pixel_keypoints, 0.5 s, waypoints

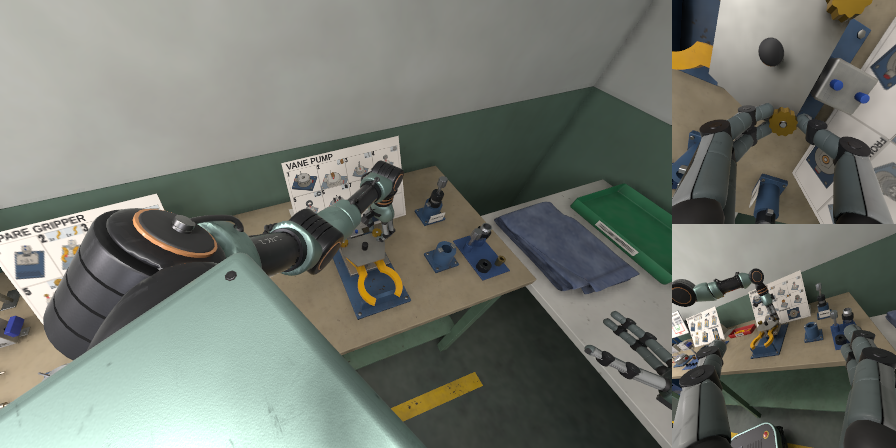R 515 213 540, -56 -53 64, 81 -18 56, 126, tips 0 -75 146, 12 74 147, -12 74 147. L 133 26 924, 0 63 77, -65 -58 48, 25, tips 0 22 146, 12 -19 147, -12 -20 147. Base. Head 46 51. Camera 1701, 0 -63 -77

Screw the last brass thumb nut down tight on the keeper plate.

R851750500 L544473500539506496540514503t500468484i500524489m500522490 B500500500
